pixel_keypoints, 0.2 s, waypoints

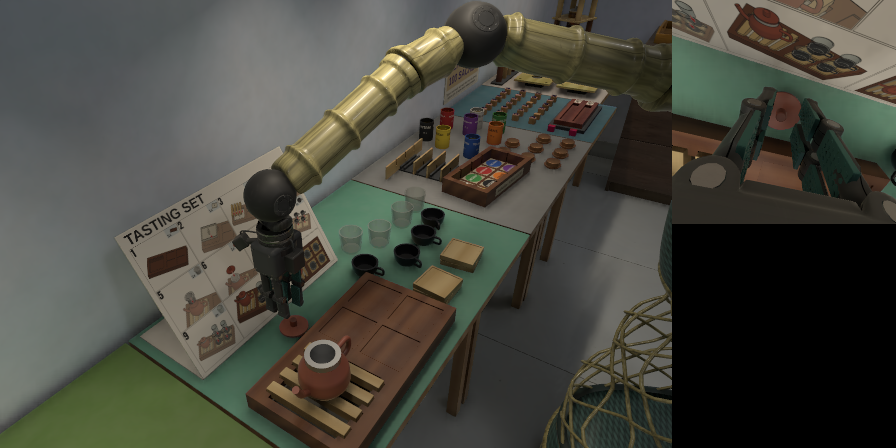R -98 145 942, 4 83 56, 58 -48 66, 28. Camera 1460, -4 -83 -56

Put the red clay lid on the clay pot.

R442545509441630508457608508
